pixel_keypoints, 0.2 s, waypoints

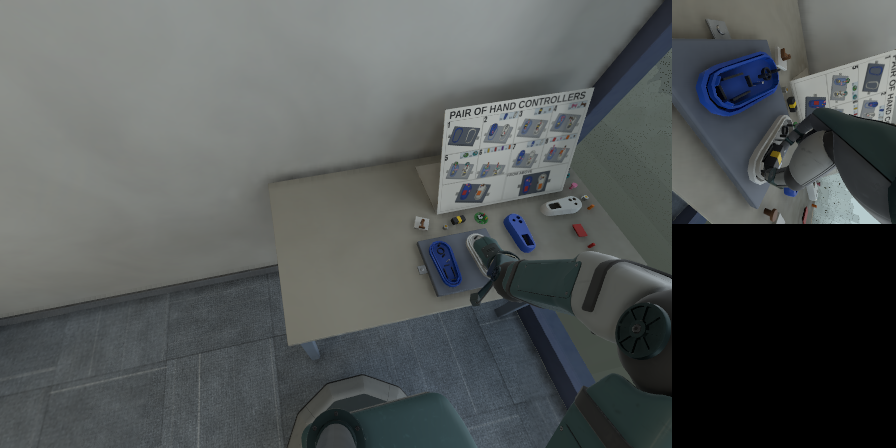R 408 97 775, 54 36 76, -23 -81 55, 20, tips 15 22 125, 15 72 126, 6 44 67. Base. Head 77 60. Camera 764, 0 -50 -87

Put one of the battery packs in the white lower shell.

R646534502655561507650549497t500505499i501496499m500500501 B500500500
